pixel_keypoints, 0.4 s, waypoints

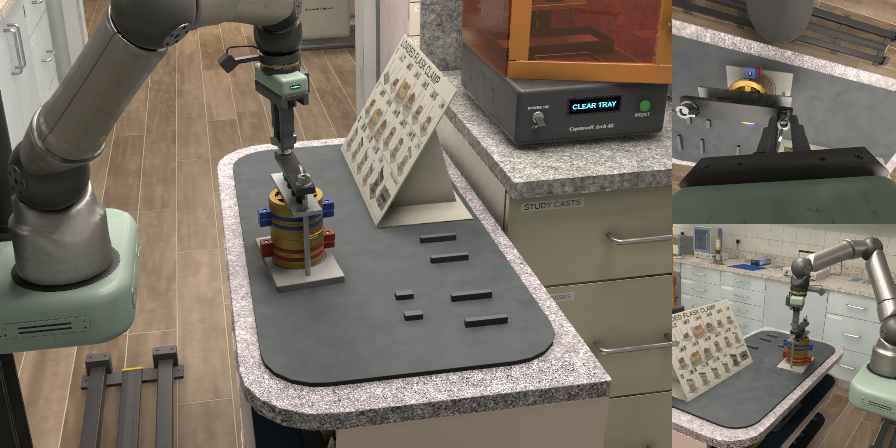R -87 -140 1514, 2 90 44, -46 -38 80, 17. Base. Camera 741, -3 -90 -44

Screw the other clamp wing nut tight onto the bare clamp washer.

R444269500444377502451368498 B500499500
